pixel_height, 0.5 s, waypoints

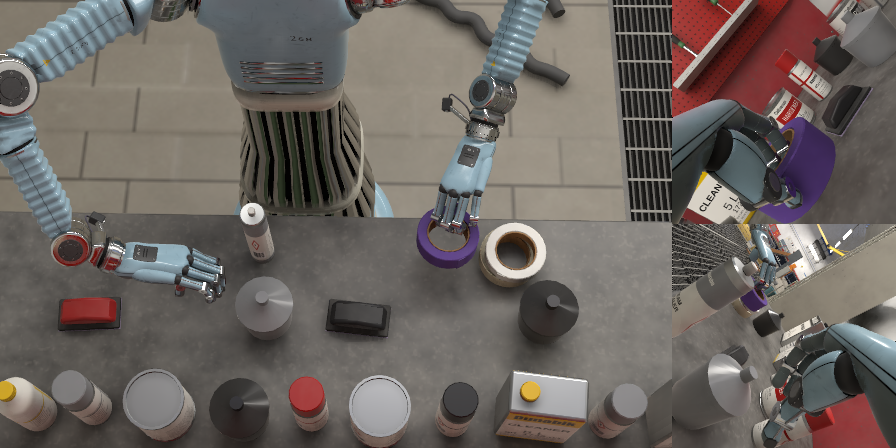R -307 1734 565, 18 92 -34, 98 -17 7, 46, tips 16 58 127, 25 120 127, 7 121 128, -11 121 122, -28 123 106. L 176 1815 735, 9 95 -30, 46 23 86, 14, tips 16 -71 126, 25 -103 127, 6 -100 128, -11 -108 122, -28 -98 106. Camera 1937, -3 93 37, 100 3 0

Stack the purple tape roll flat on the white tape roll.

R194287203500500500501t500500501i500500500m500500500r500500500l500500500 L500213143500443500486t503481492i498513496m500508497r500503499l500500500
